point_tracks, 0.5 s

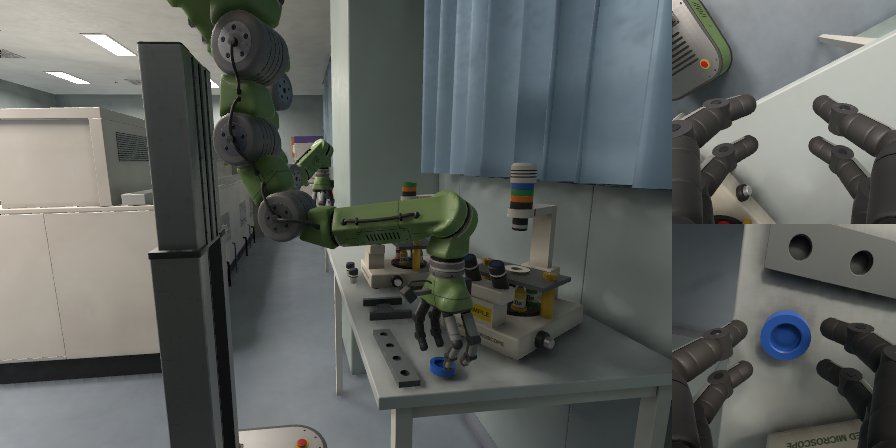R 200 236 655, 2 99 17, -36 -15 92, 54, tips 18 -35 147, 18 35 146, -18 35 146, -18 -35 147. L -53 -47 1462, 2 99 17, 40 -16 90, 42, tips 19 29 146, 18 -29 146, -18 -29 146, -18 29 147. Base. Camera 1195, -2 -99 -17
0: (444.9, 288.5, 0.634)
1: (456.1, 360.1, 0.621)
2: (430.4, 340.8, 0.689)
3: (0.018, -0.035, 0.147)
4: (0.018, 0.035, 0.146)
5: (-0.018, 0.035, 0.146)
6: (-0.018, -0.035, 0.147)
10: (321.6, 182.6, 1.442)
11: (325.4, 210.6, 1.490)
12: (319.0, 212.6, 1.434)
13: (0.019, 0.029, 0.146)
14: (0.018, -0.029, 0.146)
15: (-0.018, -0.029, 0.146)
16: (-0.018, 0.029, 0.147)
base: (0.000, 0.000, 0.000)

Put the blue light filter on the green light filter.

0: (444.1, 301.6, 0.641)
1: (452.2, 370.4, 0.634)
2: (432.3, 354.4, 0.688)
3: (0.018, -0.026, 0.147)
4: (0.018, 0.027, 0.146)
5: (-0.018, 0.026, 0.146)
6: (-0.018, -0.026, 0.147)
10: (321.6, 182.6, 1.442)
11: (325.4, 210.6, 1.490)
12: (318.9, 212.6, 1.434)
16: (-0.018, 0.029, 0.146)
